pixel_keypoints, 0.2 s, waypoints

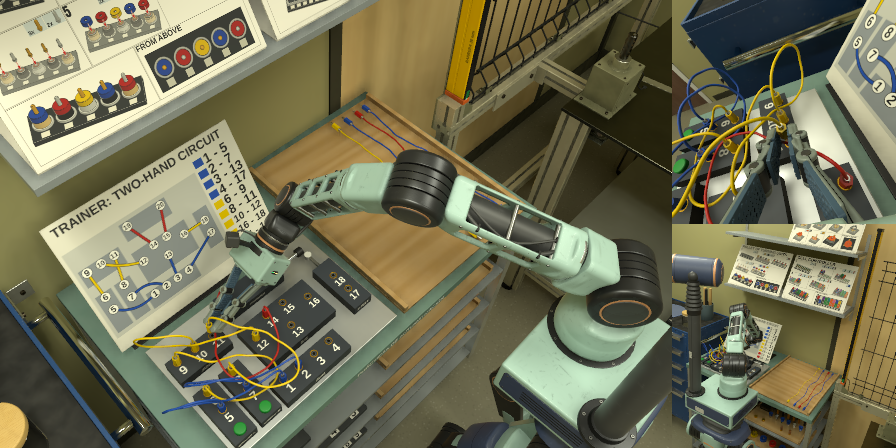R -234 188 1263, -57 80 15, -66 -56 50, 11. Base. Camera 1208, 1 -61 -80

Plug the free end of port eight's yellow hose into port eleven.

R414569500383646502378636498 B500500500
